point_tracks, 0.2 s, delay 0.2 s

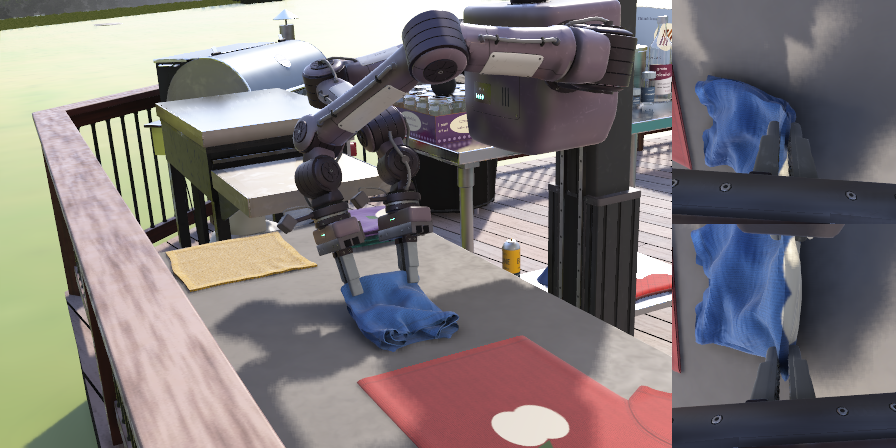R 134 96 1403, 9 99 -14, -48 16 86, 8. L 32 114 1359, 30 95 -3, -35 14 93, 8. Base. Camera 1375, -7 -95 -30
0: (402.0, 211.0, 1.420)
1: (413.1, 275.1, 1.391)
2: (404.5, 276.7, 1.415)
10: (332.4, 223.1, 1.363)
11: (350.2, 288.4, 1.372)
12: (356.0, 287.4, 1.346)
base: (0.000, 0.000, 0.000)

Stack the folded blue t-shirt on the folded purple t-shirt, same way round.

0: (400.5, 192.7, 1.406)
1: (411.3, 257.7, 1.386)
2: (401.8, 258.8, 1.408)
10: (331.9, 203.1, 1.343)
11: (348.6, 269.1, 1.359)
12: (354.7, 268.6, 1.336)
base: (0.000, 0.000, -0.001)
